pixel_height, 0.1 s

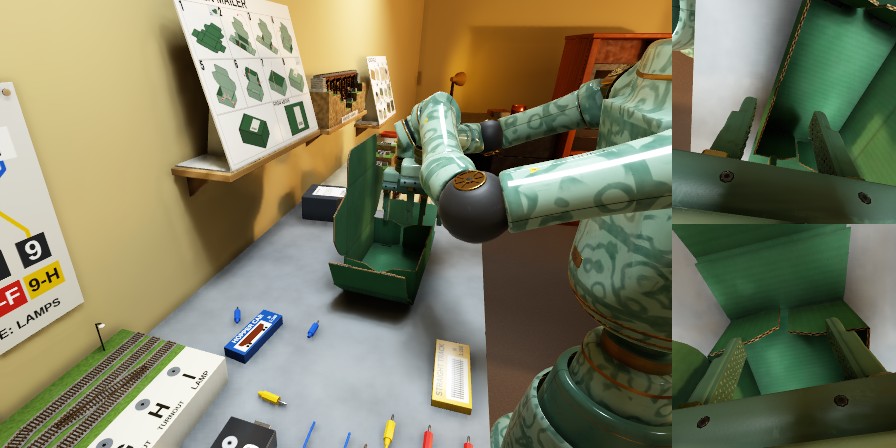R 172 378 864, -1 100 -1, 94 1 -34, 76. L 191 319 732, 1 100 2, -97 1 25, 51. Base. Camera 465, 0 42 91, 100 -1 0

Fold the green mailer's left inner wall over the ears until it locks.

R402219079500500499499 L413216165504474491510 B500500500
